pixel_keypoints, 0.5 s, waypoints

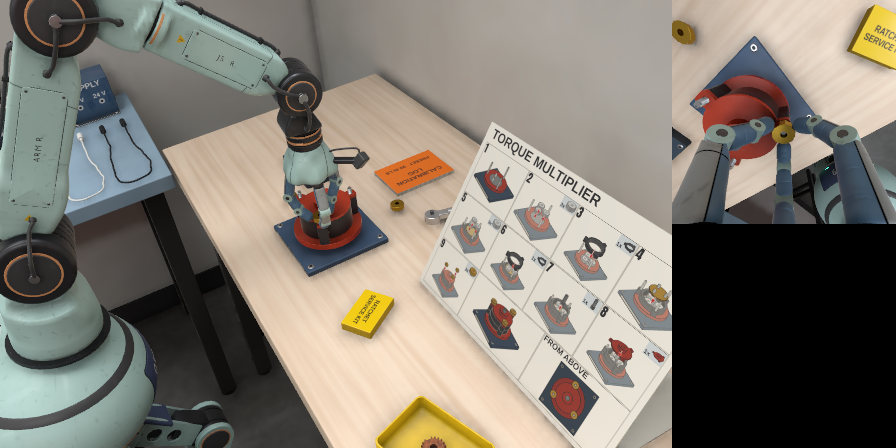R -29 -18 1146, 14 77 62, -66 54 -52, 27, tips 0 -22 146, 18 11 146, -18 11 146. Base. Camera 791, -14 -77 -62

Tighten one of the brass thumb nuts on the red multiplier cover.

R472399499477472506489495492t500497500i504502500m496502500
